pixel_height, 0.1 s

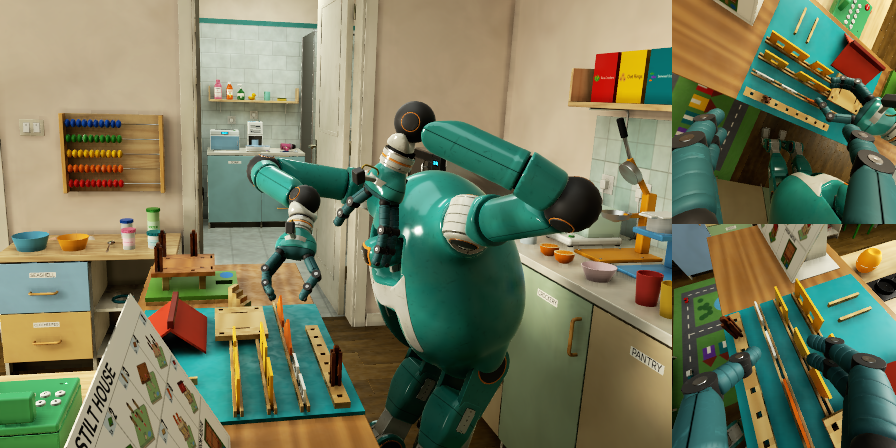R -89 411 1204, -11 71 -69, -99 0 15, 50, tips 0 -34 146, 12 33 146, -12 33 147. L 53 263 1093, -37 92 10, -52 -29 80, 126, tips 0 75 145, 12 -73 147, -12 -73 147. Base. Camera 578, 1 21 98, 100 -3 0

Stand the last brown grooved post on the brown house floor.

R303301161499486500499t500500500i500500500m500500500 L359236316500500500500t500500500i500499500m500499500 B500500500
